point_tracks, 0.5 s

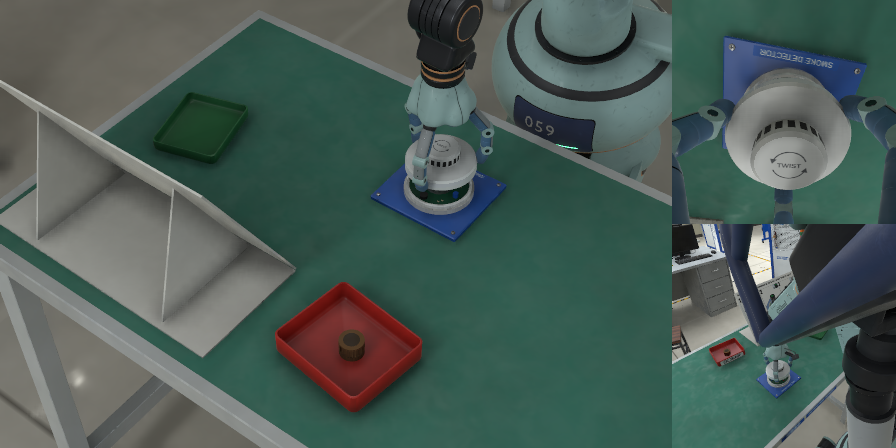R 149 -97 1619, 4 69 72, 54 59 -60, 96, tips 0 -52 146, 50 29 147, -50 28 147. Base. Camera 1172, -3 -69 -72
0: (441.0, 91.3, 1.532)
1: (415.1, 134.0, 1.653)
2: (462.6, 178.9, 1.584)
3: (0.000, -0.052, 0.146)
4: (0.050, 0.029, 0.147)
5: (-0.050, 0.028, 0.147)
base: (0.000, 0.000, 0.000)

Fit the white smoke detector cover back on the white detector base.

0: (441.2, 97.2, 1.540)
1: (417.8, 141.7, 1.656)
2: (459.1, 181.2, 1.596)
3: (0.000, -0.017, 0.138)
4: (0.003, 0.002, 0.132)
5: (-0.001, 0.003, 0.132)
